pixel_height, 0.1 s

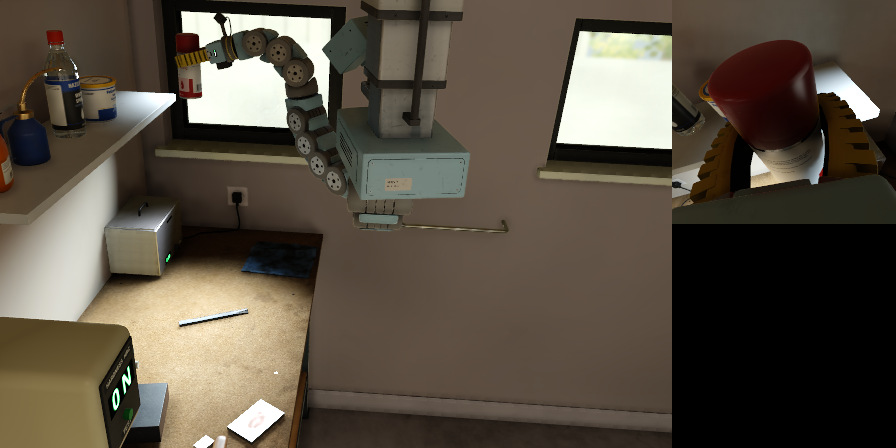R -410 332 1689, -95 27 13, 14 0 99, 59. Base. Camera 1085, 2 44 90, 100 -4 0

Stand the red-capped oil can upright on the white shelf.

R182058753500500500490 B545491522
